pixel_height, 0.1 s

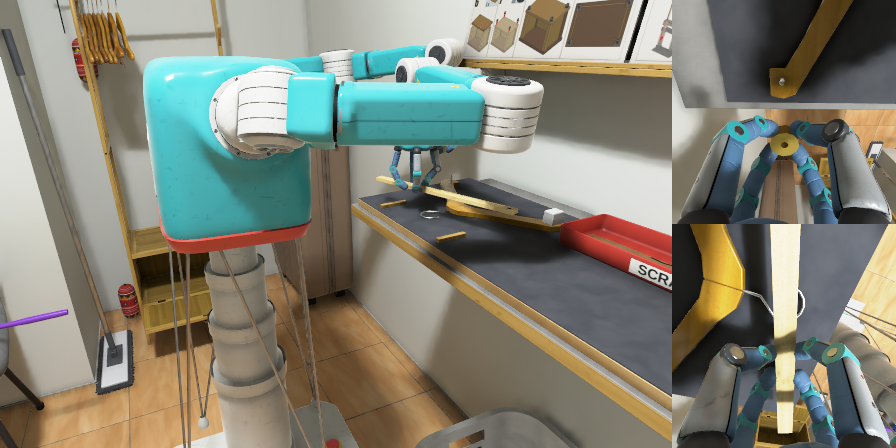R 149 289 936, -2 100 -3, -100 -2 7, 23, tips 0 -17 123, 19 0 122, 0 20 122, -17 0 122. L 244 260 1138, 0 100 0, -37 0 -93, 19, tips 0 17 122, 17 0 123, 0 -16 123, -16 0 123. Base. Camera 366, -2 37 93, 100 5 0

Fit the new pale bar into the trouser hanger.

R425183078501460500485t500516492i478500488m500479489r521500488 L440146106500500500485t500483491i477504487m502522487r523504487
